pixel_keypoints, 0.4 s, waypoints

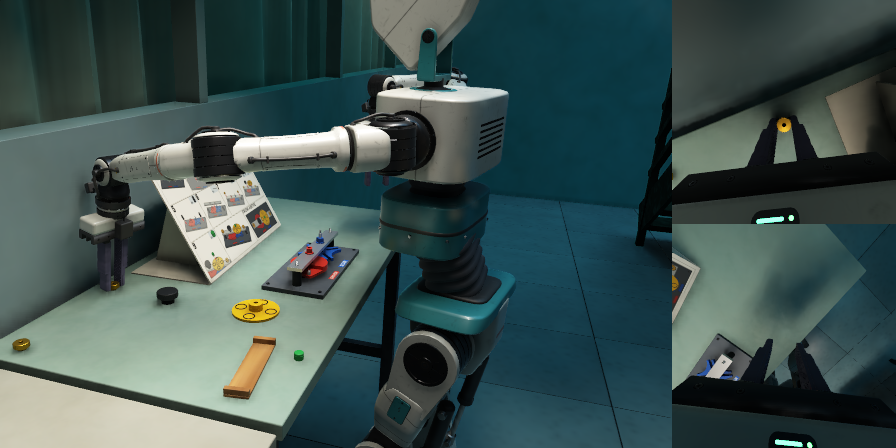R 114 -121 1582, -3 95 31, 97 -5 24, 42. L -493 128 1241, -16 91 38, 51 -25 82, 25. Base. Camera 541, 3 -95 -31

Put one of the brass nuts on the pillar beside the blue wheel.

L293502446296578440288583456 B500500500
